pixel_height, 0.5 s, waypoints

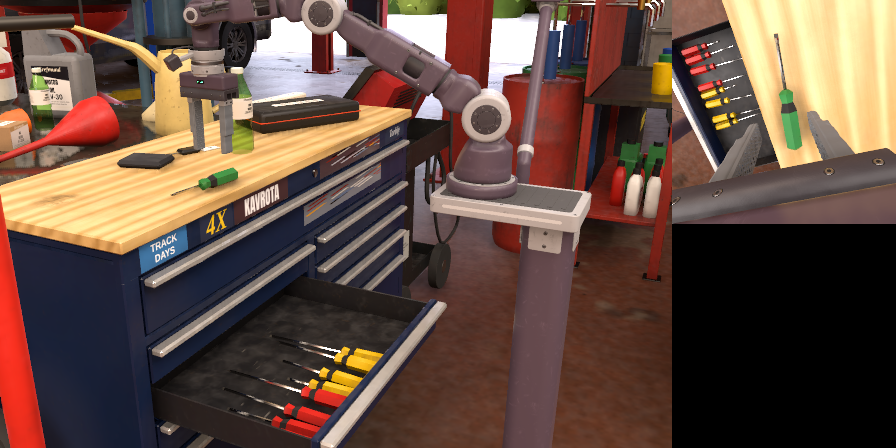R -251 322 1366, 0 100 0, -87 0 50, 60. Camera 801, 0 34 94, 100 1 0

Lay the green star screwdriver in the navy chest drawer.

R217172414500507500482
